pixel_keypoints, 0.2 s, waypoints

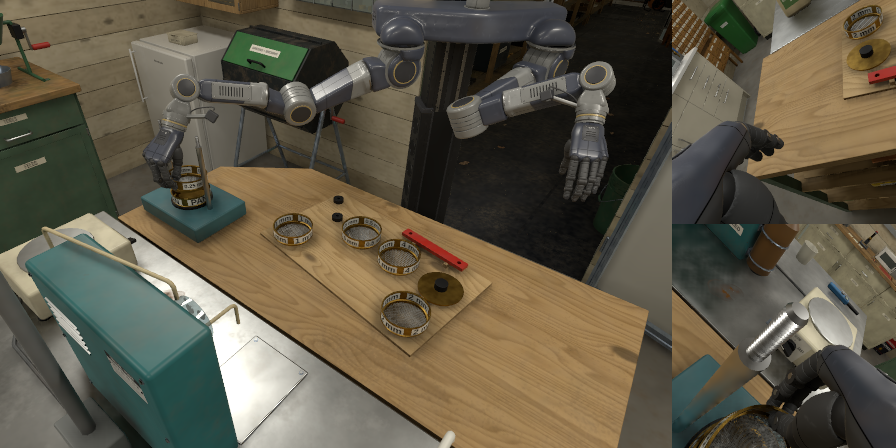R -416 -103 1088, -3 79 61, -45 53 -72, 0, tips 16 40 124, 24 51 125, 6 51 125, -10 43 56, -22 42 51. L 548 -100 1016, -2 80 60, 27 -58 77, 96, tips 15 12 123, 21 -106 124, 4 -106 125, -13 -107 122, -28 -104 102. Base. Camera 1593, 2 -79 -61

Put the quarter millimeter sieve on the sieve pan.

R328380506342439508334446503t504536480i494484492m499484491r500499500l501499501 B500500500
